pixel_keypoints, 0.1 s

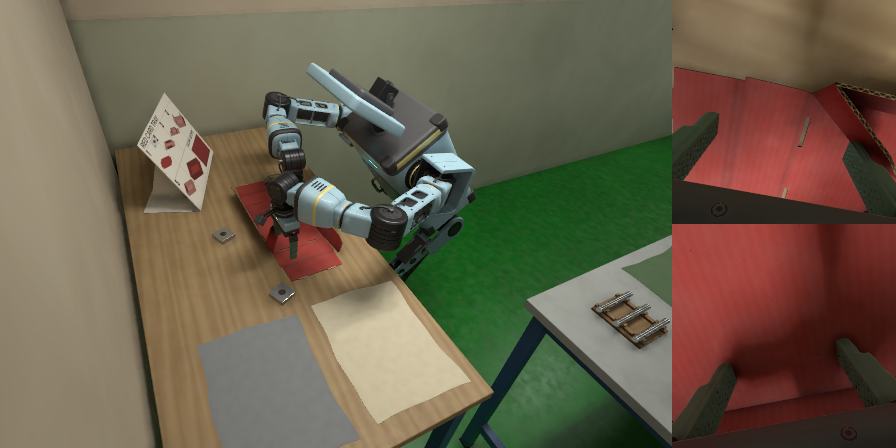R -153 -48 1426, -6 77 63, -48 -58 66, 89. L -157 59 1237, -6 78 63, -49 -57 66, 109. Base. Camera 1688, 6 -77 -63

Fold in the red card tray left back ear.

R455442506463497503450469508 L453483489446511490462549489 B500500500
